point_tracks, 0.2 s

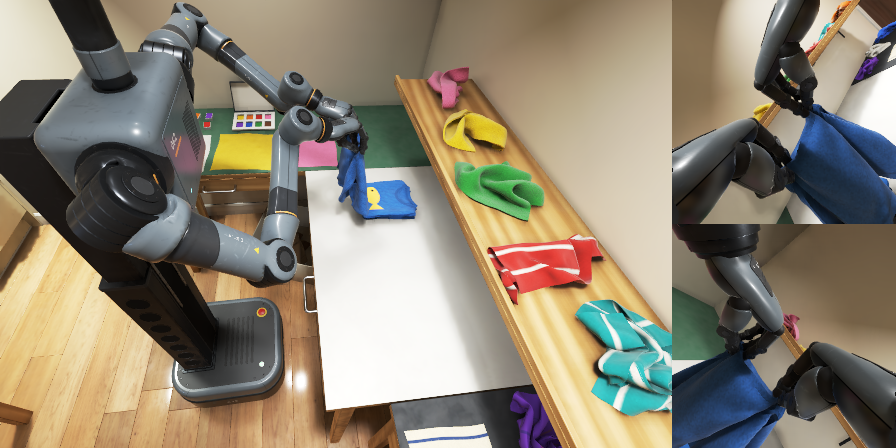R 58 -224 951, 45 51 73, 71 -70 5, 0, tips 13 44 122, 24 49 124, 6 54 126, -13 47 121. L 41 -283 1031, 44 53 73, -85 -3 53, 1, tips 18 -40 123, 24 -58 126, 6 -57 126, -13 -48 121. Base. Camera 1721, 5 -64 -77
0: (336.8, 115.8, 0.863)
1: (352.5, 149.0, 0.950)
2: (357.4, 144.3, 0.951)
3: (0.013, 0.044, 0.122)
4: (0.024, 0.049, 0.124)
5: (0.006, 0.054, 0.126)
6: (-0.013, 0.047, 0.121)
10: (330.9, 104.0, 0.944)
11: (345.1, 134.3, 1.037)
12: (350.7, 133.6, 1.026)
13: (0.018, -0.040, 0.123)
14: (0.024, -0.058, 0.126)
15: (0.006, -0.057, 0.126)
16: (-0.013, -0.048, 0.121)
base: (0.000, 0.000, 0.000)

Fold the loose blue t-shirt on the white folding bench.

0: (336.8, 115.9, 0.863)
1: (352.5, 149.1, 0.950)
2: (357.3, 144.4, 0.951)
3: (0.022, 0.076, 0.104)
4: (0.022, 0.027, 0.113)
5: (0.006, 0.040, 0.118)
6: (-0.013, 0.048, 0.121)
10: (330.7, 104.2, 0.944)
11: (345.1, 134.4, 1.037)
12: (350.6, 133.6, 1.026)
13: (0.023, -0.075, 0.103)
14: (0.022, -0.034, 0.114)
15: (0.006, -0.042, 0.118)
16: (-0.013, -0.049, 0.121)
